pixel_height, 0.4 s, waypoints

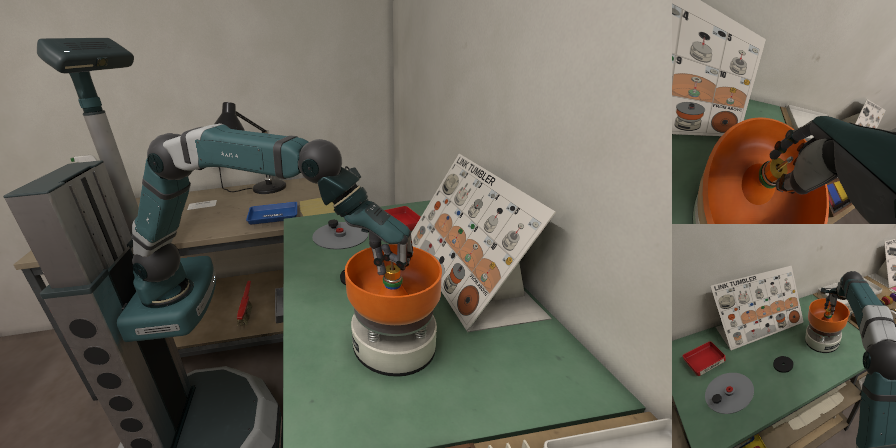R 74 383 582, 6 99 10, 83 0 -56, 3, tips 1 34 124, 29 61 126, 7 44 70. Camera 575, -4 44 90, 100 8 0

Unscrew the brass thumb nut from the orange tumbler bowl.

R391266192500499499508t501493500i499506500m500500500
